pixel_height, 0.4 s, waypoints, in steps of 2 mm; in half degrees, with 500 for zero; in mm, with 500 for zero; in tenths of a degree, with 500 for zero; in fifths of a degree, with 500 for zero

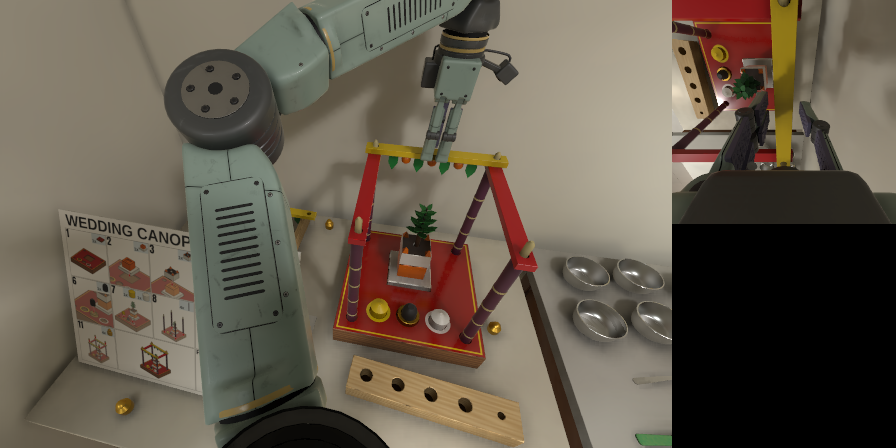R 179 265 478, -1 100 1, 20 0 98, 40. Base. Head -14 44. Camera 1346, 0 70 72, 100 0 0

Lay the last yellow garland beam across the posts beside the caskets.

R366117558500500499503 B500500500
